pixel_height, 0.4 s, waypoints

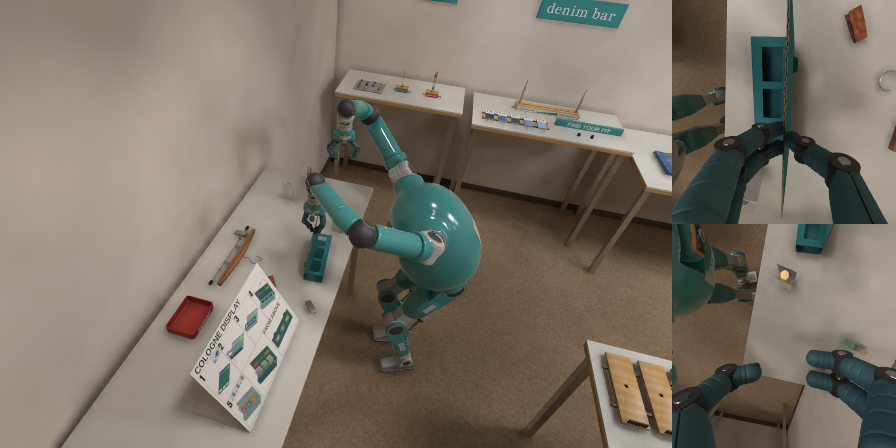R 86 996 1546, 1 100 0, -100 1 -4, 42, tips 0 -30 129, 12 29 130, -12 29 131. L -24 1139 1233, 0 100 0, -99 0 16, 0, tips 0 8 145, 12 -6 147, -12 -5 147. Base. Camera 1307, 4 67 74, 100 -6 0

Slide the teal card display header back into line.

R342157311500500500501t500500500i500500500m500500500 L320230161500509500500t500488494i500509496m500509496 B500500500
